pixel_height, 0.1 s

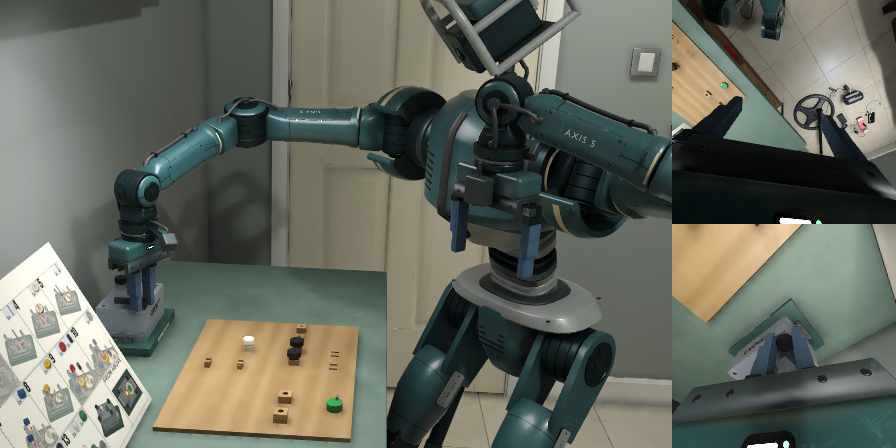R -331 573 1344, 0 100 1, -49 1 -87, 22. L 219 357 1026, 0 100 0, 60 0 -80, 110. Base. Camera 671, 1 30 95, 100 -3 0

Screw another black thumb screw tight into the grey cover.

R140300098500562501494 L489254314 B500500500
